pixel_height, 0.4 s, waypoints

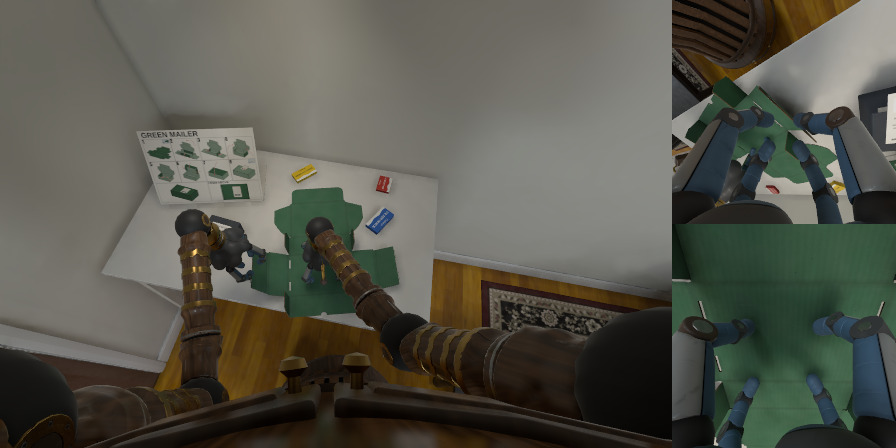R -44 1120 441, 1 100 1, -76 0 65, 109, tips 0 -67 179, 68 -2 177, 3 62 178, -71 -1 179. L -279 989 399, 28 96 3, -96 28 -9, 45, tips 0 32 179, 33 0 179, 0 -32 179, -32 0 179. Base. Camera 1140, 0 88 48, 100 0 0

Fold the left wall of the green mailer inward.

R325268004498500501501t500500500i498502503m500499501r504501499 L258276161520470498499t500500500i500500500m500500500r500500500 B500500500
